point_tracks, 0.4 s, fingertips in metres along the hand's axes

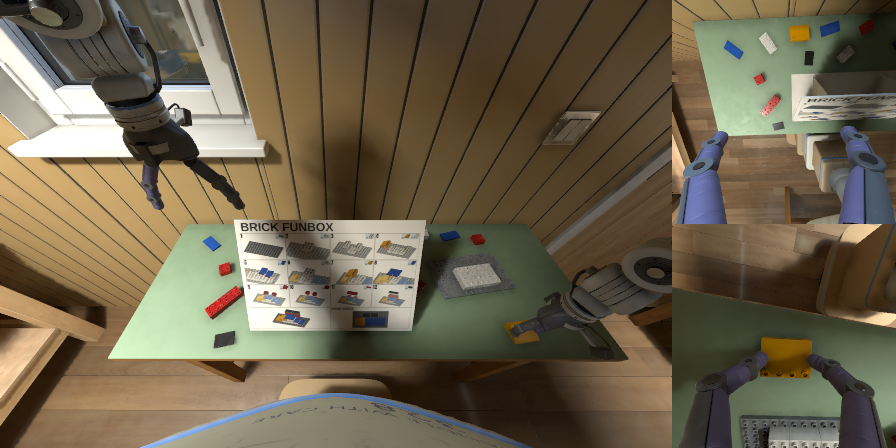R 483 267 558, 1 67 74, -99 10 -9, 44, tips 0 -26 146, 0 34 146. L -254 -39 411, 0 67 74, 100 0 0, 126, tips 0 75 146, 0 -74 147. Base. Head 0 48. Camera 624, 0 -67 -74
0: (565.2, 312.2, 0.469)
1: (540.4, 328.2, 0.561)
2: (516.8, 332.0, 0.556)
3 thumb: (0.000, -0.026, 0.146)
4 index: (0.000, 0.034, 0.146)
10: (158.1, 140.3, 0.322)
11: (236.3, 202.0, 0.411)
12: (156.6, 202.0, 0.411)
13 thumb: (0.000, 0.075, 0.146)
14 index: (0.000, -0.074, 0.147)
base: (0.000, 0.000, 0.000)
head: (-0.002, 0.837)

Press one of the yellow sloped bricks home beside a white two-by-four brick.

0: (573.3, 307.9, 0.453)
1: (543.6, 325.6, 0.544)
2: (524.9, 328.4, 0.540)
3 thumb: (0.000, -0.018, 0.143)
4 index: (0.000, 0.020, 0.144)
10: (157.9, 140.2, 0.322)
11: (236.2, 202.0, 0.411)
12: (156.5, 202.1, 0.411)
head: (-0.002, 0.839)
